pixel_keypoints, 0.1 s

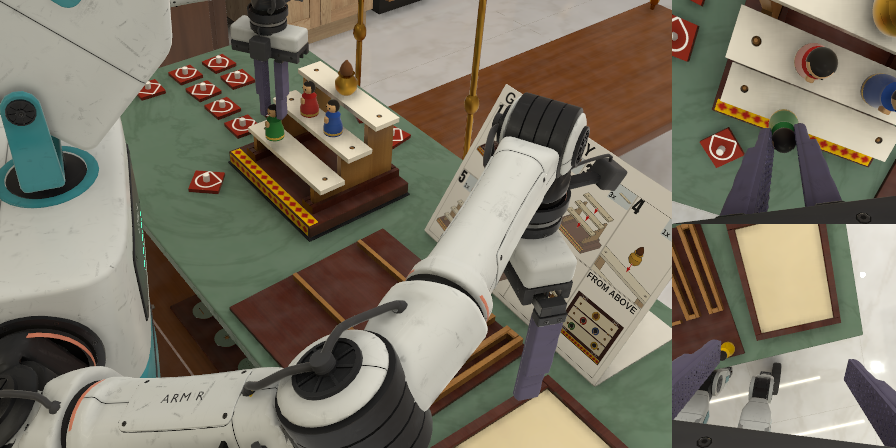R 176 119 857, 0 76 66, 23 64 -74, 128. L -115 -212 1487, 0 77 64, 91 26 -32, 22. Base. Camera 981, 0 -76 -65

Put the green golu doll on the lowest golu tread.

R680542500 L433223515440311517431308512
